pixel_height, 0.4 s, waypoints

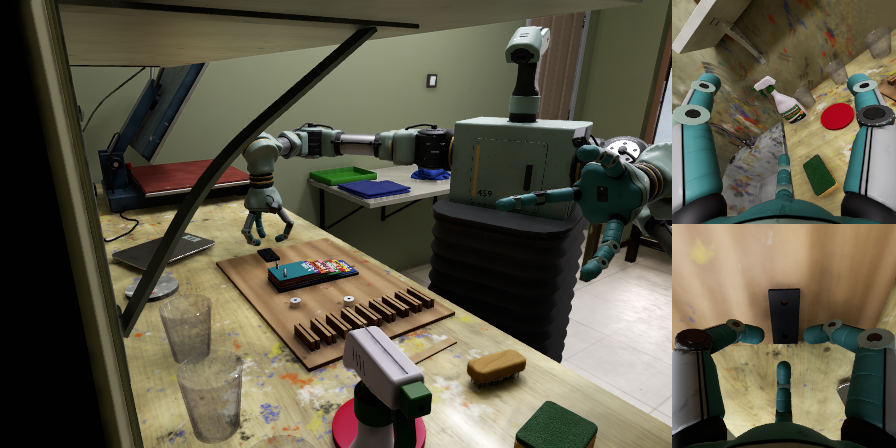R -186 399 1041, 1 100 0, -100 1 7, 48, tips 0 -32 133, 28 16 133, -28 16 133. L 278 158 513, -88 8 -47, -45 16 88, 142, tips 0 82 147, 71 -41 147, -71 -41 147. Base. Camera 445, 0 32 95, 100 1 0

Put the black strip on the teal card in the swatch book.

R265254007500496501501t500500500i500500500m500500500 L557210287500500500500 B500500500
